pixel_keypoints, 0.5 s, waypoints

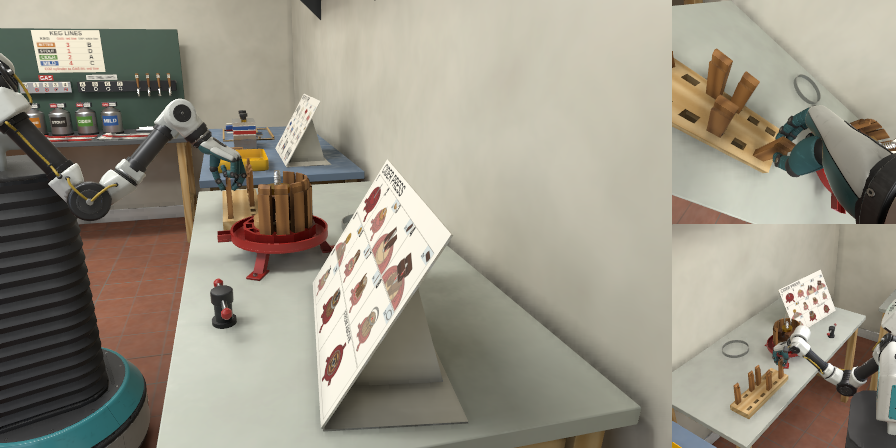R -295 -106 1317, 0 94 33, 98 -8 20, 16, tips 15 32 124, 24 62 125, 6 63 125, -10 40 66, -21 39 59. Base. Camera 454, 0 -94 -33

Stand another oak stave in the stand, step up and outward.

R389376500388442502396441499t501510497i499494498m500494499r500500498l501500498 B500500500
